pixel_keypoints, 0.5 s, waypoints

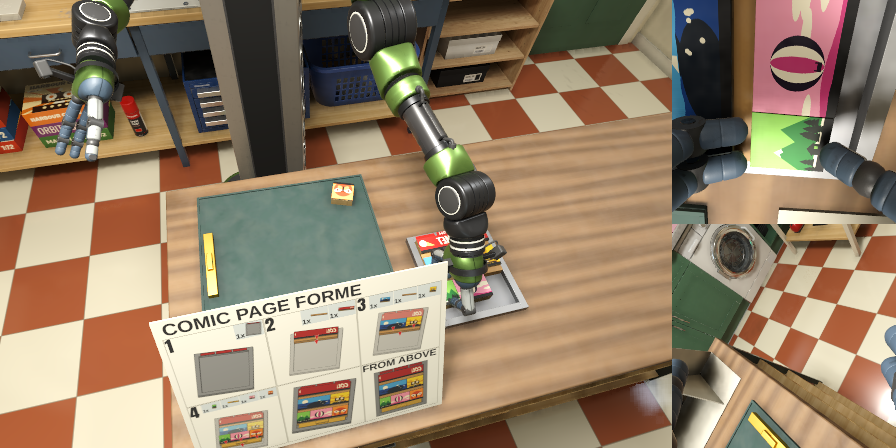R -441 -127 712, -22 98 1, -70 -16 69, 126, tips 0 -75 146, 12 74 147, -12 74 147. L 227 135 844, -3 57 82, 25 80 -54, 42, tips 0 30 129, 12 -29 131, -12 -29 131. Base. Camera 794, 4 -56 -83

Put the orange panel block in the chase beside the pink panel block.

R259287500 L607504507604588477595549496t500503500i500498500m500498500 B500500500
